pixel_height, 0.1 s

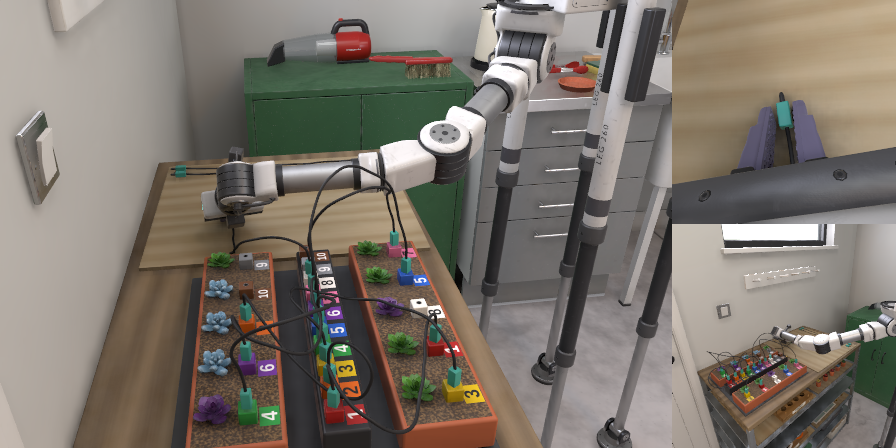R -223 586 1101, -23 65 73, 95 0 30, 18. Base. Camera 609, -1 48 87, 100 1 0

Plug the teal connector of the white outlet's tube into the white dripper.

R229214024500500500482 B500500500
